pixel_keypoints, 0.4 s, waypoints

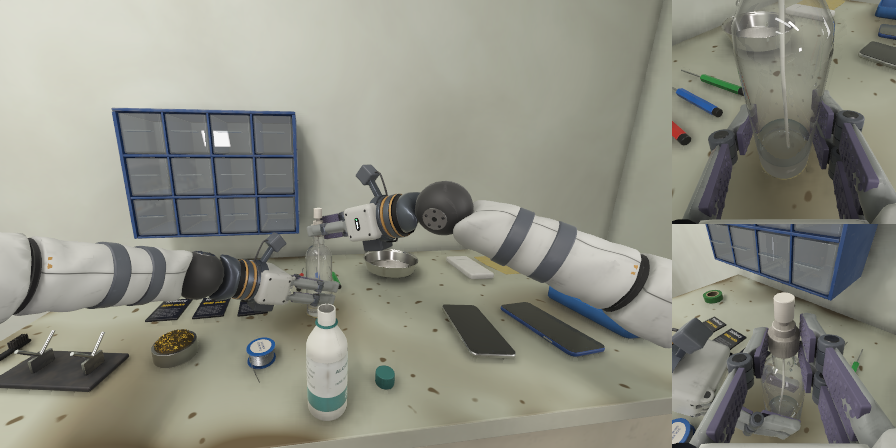R -24 8 508, -70 12 70, 68 -17 71, 27. L -33 127 545, 72 23 65, 62 18 -76, 48. Camera 308, 0 -97 -23

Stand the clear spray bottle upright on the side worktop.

R537500504478516508494509500 L430585500492601505474585495
